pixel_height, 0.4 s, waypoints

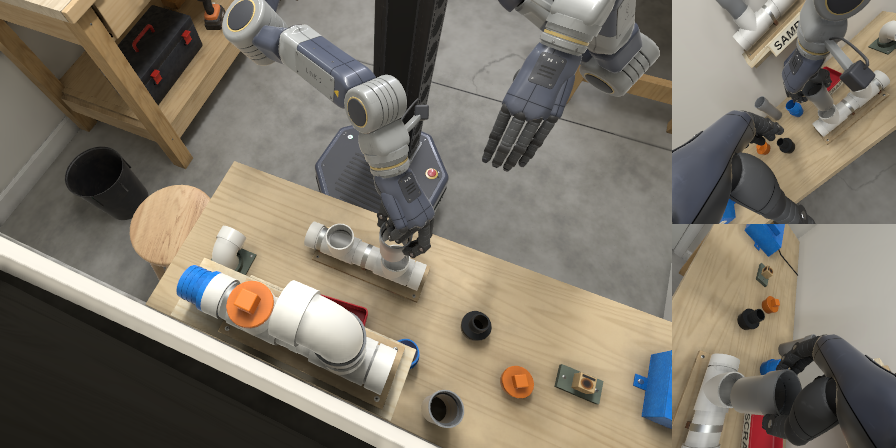R 63 681 282, -25 94 -22, 70 2 -71, 49, tips 15 14 125, 24 77 125, 6 78 125, -10 42 56, -22 42 51. L 232 562 407, 0 100 0, 51 0 86, 96, tips 15 12 123, 21 -106 124, 4 -106 125, -13 -107 122, -28 -104 102. Base. Camera 884, -6 91 41, 100 6 0

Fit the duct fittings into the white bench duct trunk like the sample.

R398242180499499500485t504540488i498479496m499479494r500500500l501499501 L504128323
